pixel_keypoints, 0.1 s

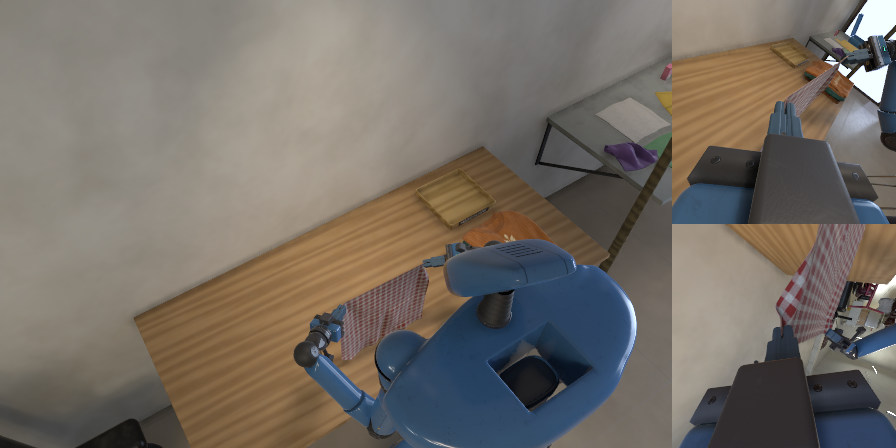R 309 133 1926, -92 19 34, 10 96 -27, 2. L 18 276 1817, 46 -45 76, 88 17 -43, 2. Base. Camera 2741, -3 -64 -77

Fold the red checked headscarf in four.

R622545506587553506587557508 L485657507503625509500624506 B500500500
